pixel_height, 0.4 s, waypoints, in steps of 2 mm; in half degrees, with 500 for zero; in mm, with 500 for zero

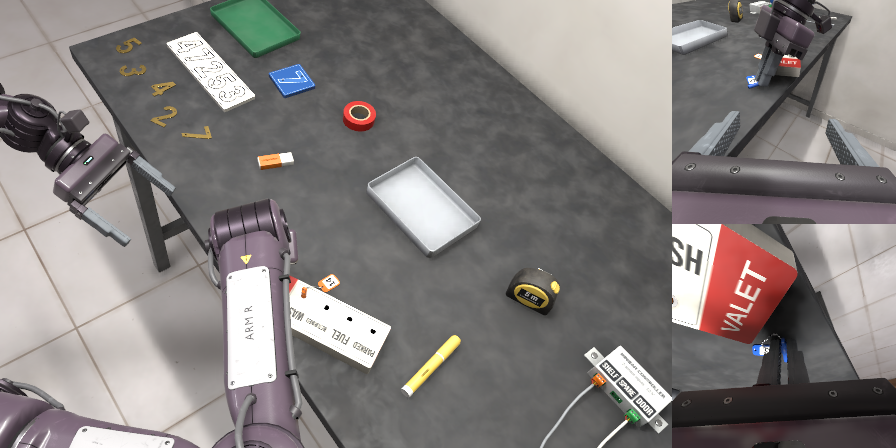R -45 840 513, -6 90 43, -99 0 -15, 7. L -214 784 547, 81 41 -42, -46 0 -89, 99. Camera 1705, 8 82 57, 100 -10 0

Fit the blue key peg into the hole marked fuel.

R254248444500499500493 L144211461
